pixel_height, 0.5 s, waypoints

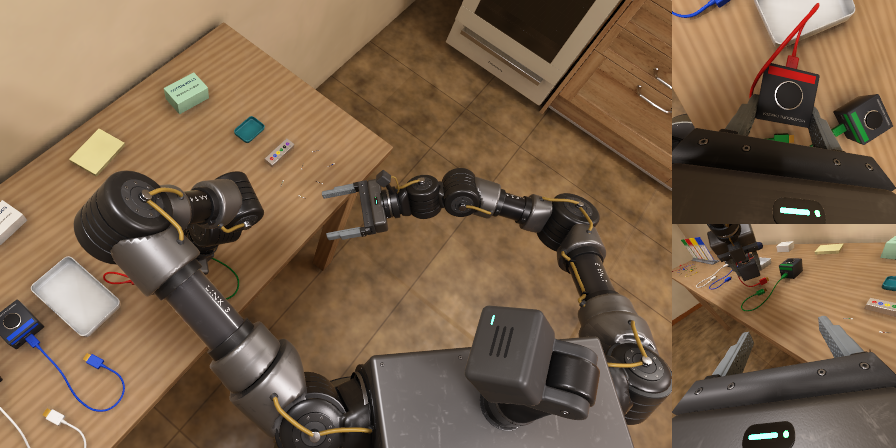R 150 1075 554, -93 34 -11, -11 0 99, 92. L -181 1100 410, -48 87 -13, -26 0 97, 65. Camera 1172, 13 89 44, 99 -15 0

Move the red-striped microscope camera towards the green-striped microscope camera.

R329214097 L124242068499539500490
